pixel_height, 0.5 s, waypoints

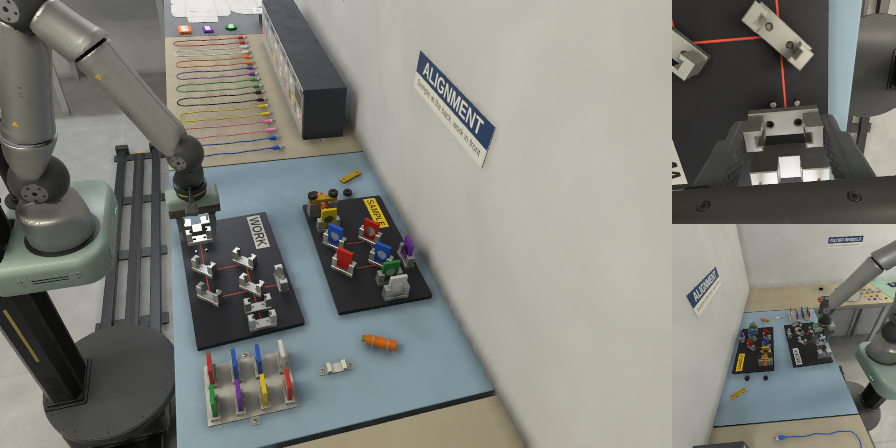R -274 789 816, 0 100 0, -94 0 -34, 57. Base. Camera 869, 4 67 74, 100 -7 0

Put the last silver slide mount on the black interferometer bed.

R198239058500501500490 B500500500
